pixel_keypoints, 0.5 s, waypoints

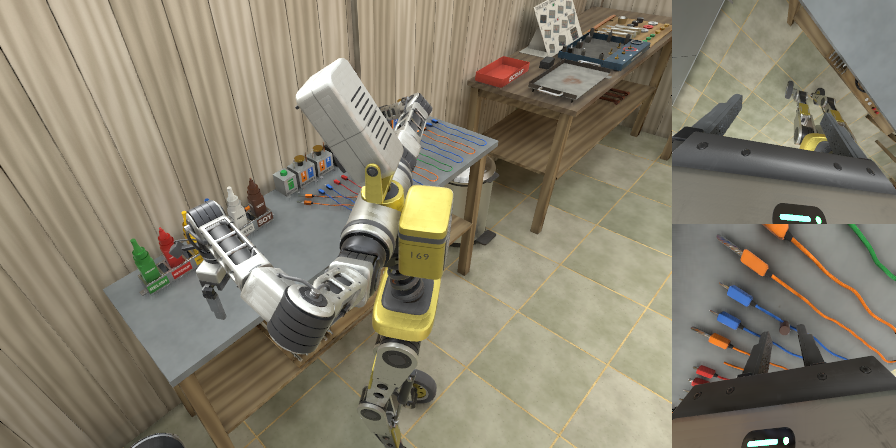R 203 -271 1897, 9 75 65, 100 -7 -6, 36. L -224 149 985, 9 75 65, 29 -65 71, 110. Base. Camera 1095, -9 -75 -65

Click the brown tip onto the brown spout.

R546374509540411509554410509 L383542500 B500500500
